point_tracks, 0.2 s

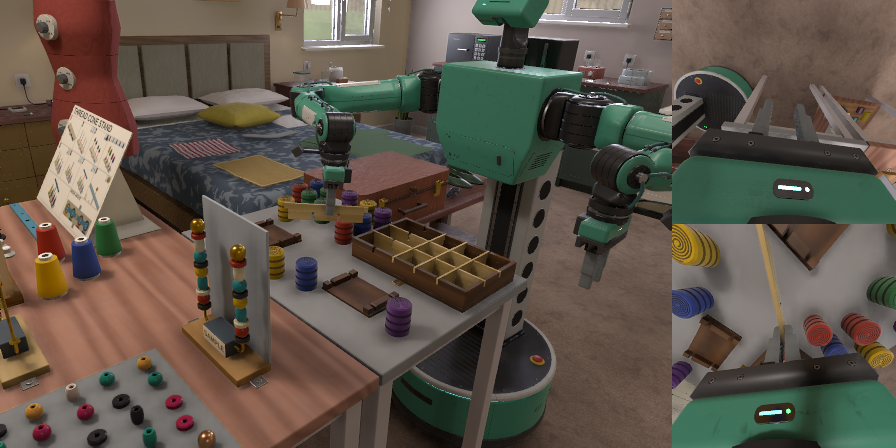R -16 -37 1243, -9 92 39, -6 -39 92, 4. L 468 99 905, -4 91 40, -74 25 -63, 32. Base. Camera 591, 4 -91 -41
0: (332.8, 162.7, 1.197)
1: (329.1, 210.3, 1.233)
2: (328.6, 206.9, 1.254)
10: (606.5, 216.7, 0.856)
11: (583.5, 281.3, 0.888)
12: (595.1, 272.3, 0.921)
base: (0.000, 0.000, 0.000)

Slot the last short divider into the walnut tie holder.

0: (353.1, 163.5, 1.200)
1: (349.2, 210.8, 1.236)
2: (347.2, 208.0, 1.254)
10: (606.2, 216.9, 0.856)
11: (583.3, 281.4, 0.889)
12: (594.9, 272.4, 0.921)
